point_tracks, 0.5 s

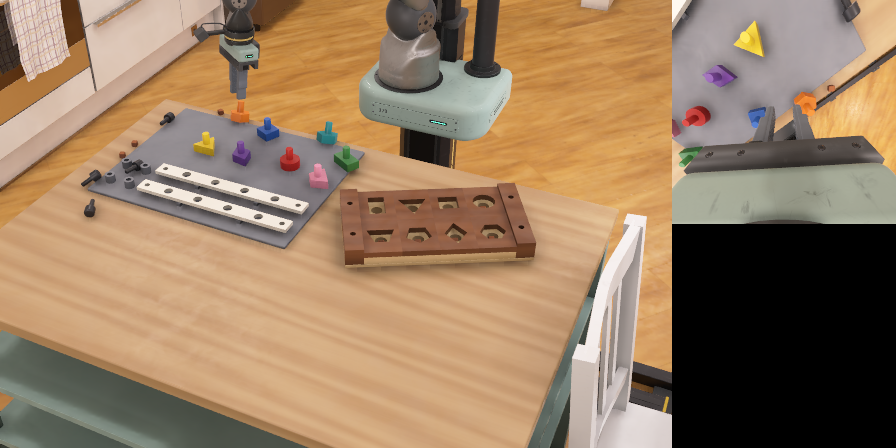R -223 -303 2054, -7 83 55, -49 -51 71, 25. Camera 1098, -1 -80 -60
0: (237.8, 39.9, 1.988)
1: (241.2, 93.7, 2.038)
2: (233.0, 85.7, 2.070)

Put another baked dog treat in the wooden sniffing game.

0: (219.7, 37.6, 2.068)
1: (223.3, 89.5, 2.118)
2: (214.5, 82.0, 2.148)
